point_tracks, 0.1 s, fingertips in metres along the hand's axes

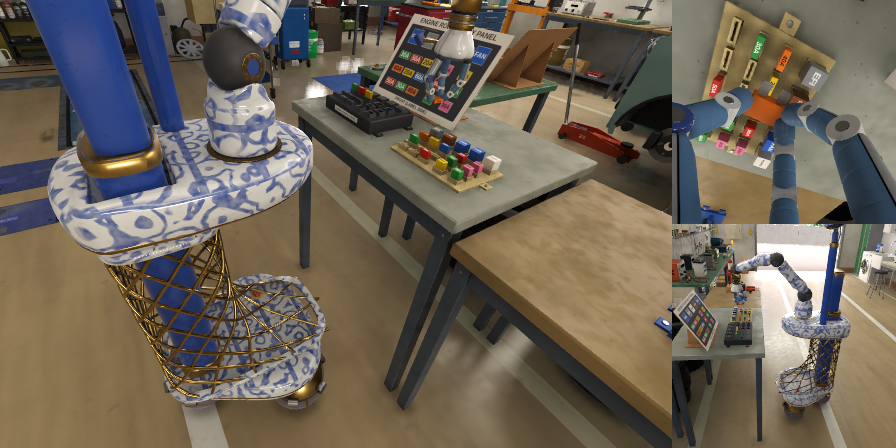R 272 -331 833, -7 77 63, 88 -25 41, 15, tips 0 -36 146, 6 3 146, -4 3 146. Base. Camera 1254, 7 -77 -63
0: (455.1, 41.9, 0.757)
1: (435.6, 95.0, 0.825)
2: (445.8, 93.8, 0.840)
3 thumb: (0.000, -0.036, 0.146)
4 index: (0.006, 0.003, 0.146)
5 middle: (-0.004, 0.003, 0.146)
base: (0.000, 0.000, 0.000)

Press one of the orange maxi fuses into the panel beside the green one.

0: (461.0, 47.1, 0.788)
1: (439.7, 98.2, 0.853)
2: (453.5, 96.2, 0.874)
3 thumb: (0.000, -0.008, 0.135)
4 index: (-0.027, -0.015, 0.115)
5 middle: (0.028, -0.016, 0.115)
